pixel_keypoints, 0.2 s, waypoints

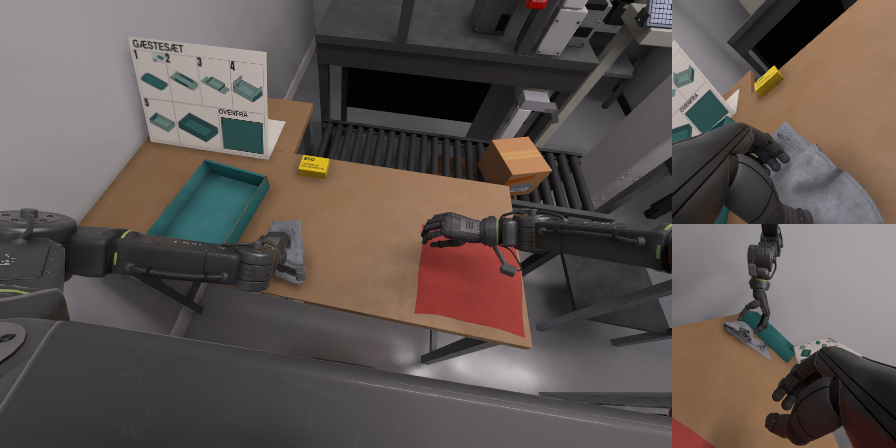R 225 43 664, -45 35 83, -85 -46 -27, 12, tips 12 27 104, 18 51 105, 3 51 105, -11 52 102, -23 54 91. L -127 80 682, 0 51 86, -4 86 -51, 50, tips 12 -8 105, 18 -70 105, 3 -71 105, -11 -71 102, -23 -73 92. Base. Head 8 59. Camera 1473, 0 -52 -86

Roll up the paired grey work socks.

R635500500598531502586520499t500500501i500500500m500500500r500500500l500500500 L438517488446565500450529490t500500500i500500500m500500500r500500500l500500500 B500500500
